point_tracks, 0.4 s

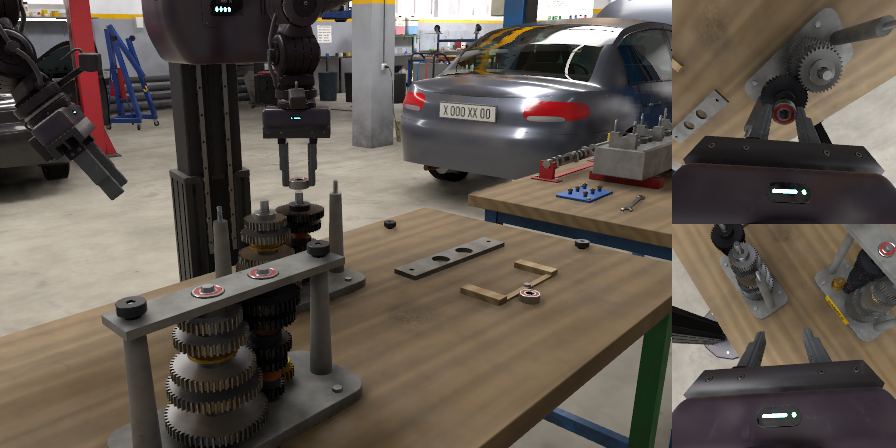R -311 -56 870, 56 74 36, 24 27 -93, 53. L -64 -78 1065, 1 96 29, -100 1 2, 33. Base. Camera 439, -1 -96 -29
0: (51.5, 114.3, 0.827)
1: (116.1, 178.0, 0.904)
2: (111.2, 189.1, 0.836)
10: (295.7, 107.1, 1.031)
11: (282.4, 177.9, 1.066)
12: (313.4, 177.6, 1.065)
base: (0.000, 0.000, 0.000)

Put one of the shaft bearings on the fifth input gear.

0: (51.3, 114.5, 0.827)
1: (115.9, 178.2, 0.904)
2: (111.0, 189.4, 0.836)
10: (295.6, 108.8, 1.032)
11: (285.0, 179.4, 1.067)
12: (310.5, 179.2, 1.066)
